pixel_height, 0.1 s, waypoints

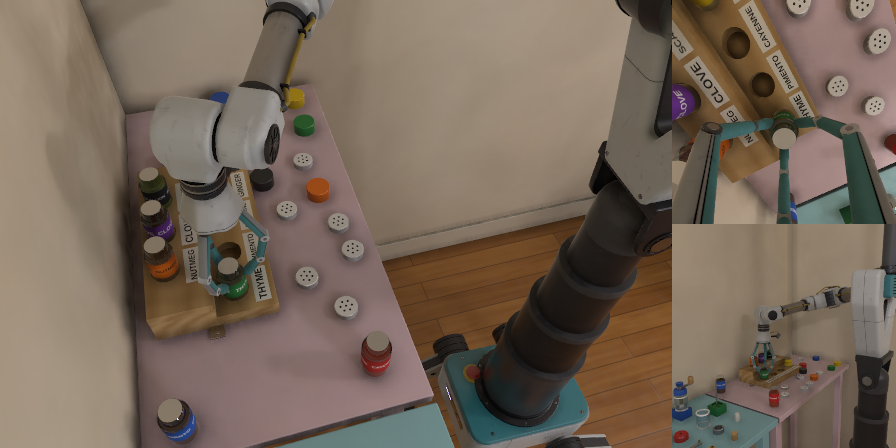R -168 719 469, 1 100 -2, 71 -2 -71, 37, tips 0 -24 198, 22 13 199, -22 13 198. Base. Camera 796, 0 79 62, 100 0 0

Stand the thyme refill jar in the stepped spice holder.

R229272076500500499503t500499500i502501500m498501500 B500500500
